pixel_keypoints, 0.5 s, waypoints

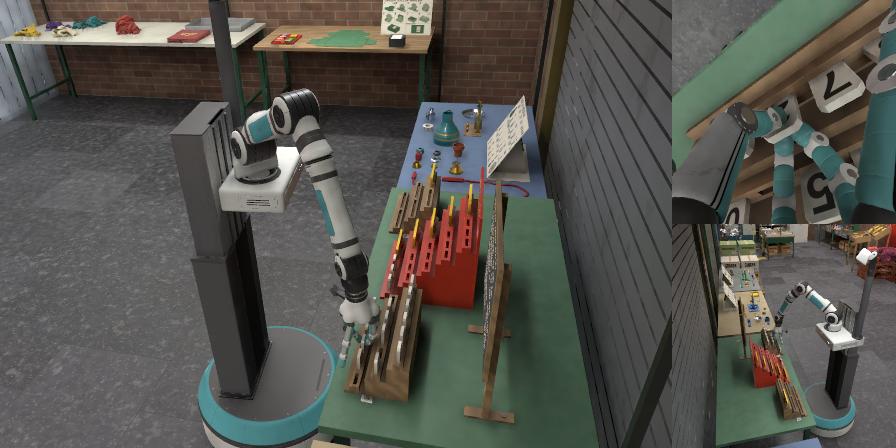R 76 315 1509, 15 85 51, 96 0 -27, 6, tips 0 -10 146, 106 -35 135, 7 9 146, -7 9 146, -110 -36 132. Base. Camera 1144, -5 -84 -54

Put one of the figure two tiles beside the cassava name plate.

R521608491523659491529659492t500514491i494502504m493490493r508489493l511504508 B500500500
